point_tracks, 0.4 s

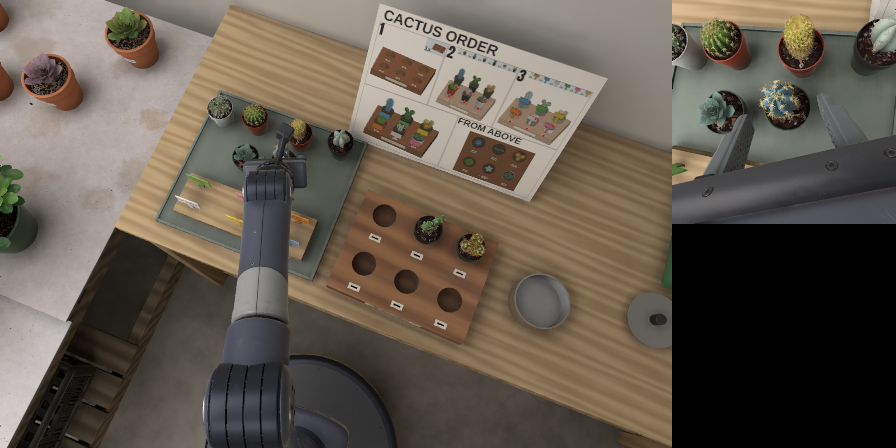R -109 -123 1013, -1 -33 94, 100 -3 0, 66. Base. Camera 1048, 0 -27 -96
0: (274.1, 175.6, 0.899)
1: (258.6, 161.7, 1.013)
2: (301.8, 160.3, 1.013)
base: (0.000, 0.000, 0.000)

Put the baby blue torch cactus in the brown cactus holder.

0: (275.1, 174.6, 0.908)
1: (259.5, 160.7, 1.021)
2: (302.4, 159.4, 1.022)
